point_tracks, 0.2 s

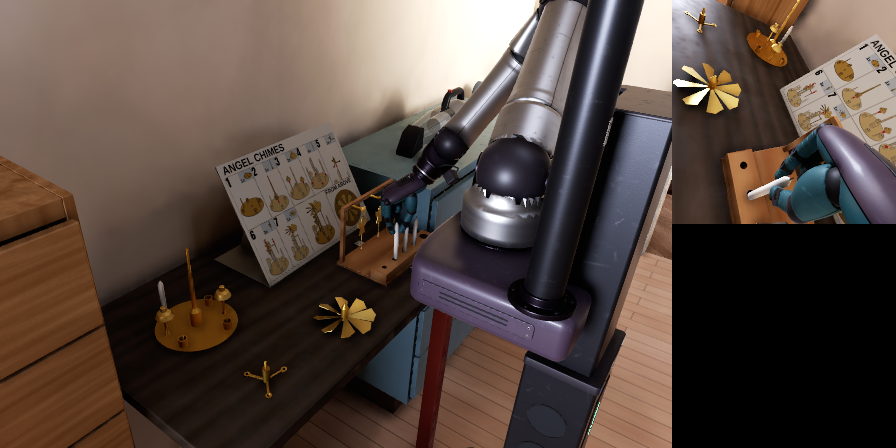R 143 11 1265, -2 87 49, -99 4 -12, 0, tips 15 35 124, 16 56 126, 6 44 67, -10 41 59, -21 40 53. Base. Camera 740, 2 -87 -49
0: (399.4, 181.5, 1.207)
1: (399.4, 227.5, 1.267)
2: (391.2, 227.8, 1.264)
3: (0.015, 0.035, 0.124)
4: (0.016, 0.056, 0.126)
5: (0.006, 0.044, 0.067)
6: (-0.010, 0.041, 0.059)
7: (-0.021, 0.040, 0.053)
base: (0.000, 0.000, 0.000)

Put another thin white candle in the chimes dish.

0: (393.1, 171.4, 1.188)
1: (393.4, 218.6, 1.248)
2: (385.0, 218.9, 1.246)
3: (0.017, 0.047, 0.121)
4: (0.018, 0.045, 0.122)
5: (0.006, 0.044, 0.065)
6: (-0.010, 0.041, 0.057)
7: (-0.021, 0.041, 0.052)
